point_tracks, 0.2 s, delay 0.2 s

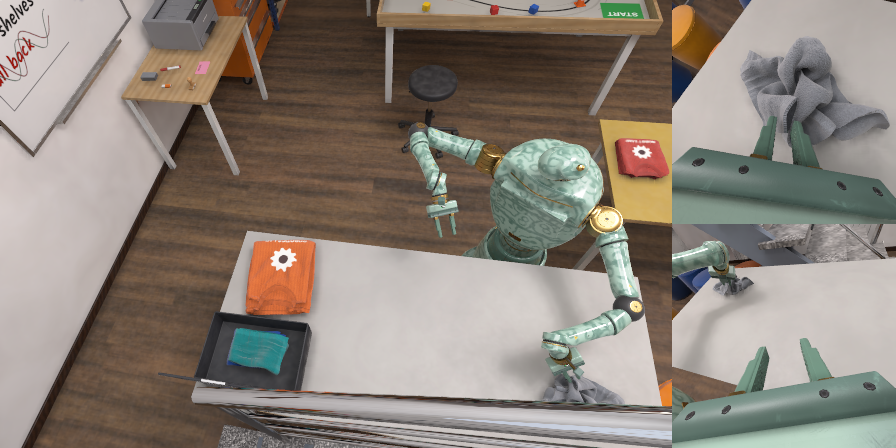R 438 35 1705, 21 98 5, -98 21 -3, 44. L 858 553 1564, 54 72 44, -84 47 26, 21. Base. Camera 1766, -9 -53 -85
0: (439.9, 202.2, 1.699)
1: (453.8, 230.2, 1.706)
2: (438.1, 233.7, 1.704)
10: (561.5, 356.5, 1.512)
11: (566.3, 378.0, 1.570)
12: (577.5, 373.7, 1.559)
base: (0.000, 0.000, 0.000)

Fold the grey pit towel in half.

10: (562.0, 357.2, 1.514)
11: (566.7, 378.7, 1.572)
12: (577.9, 374.4, 1.561)
